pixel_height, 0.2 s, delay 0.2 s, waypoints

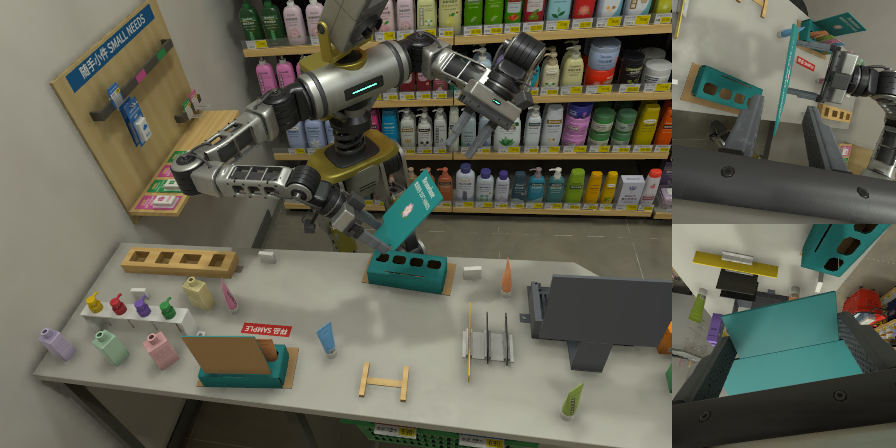R -24 791 784, 69 72 -13, -10 27 96, 97. L 162 621 845, -62 71 -34, -78 -61 15, 38. Base. Camera 1027, -10 68 72, 99 15 0

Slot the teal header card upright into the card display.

R397226261493496488497 L460146405 B500500500
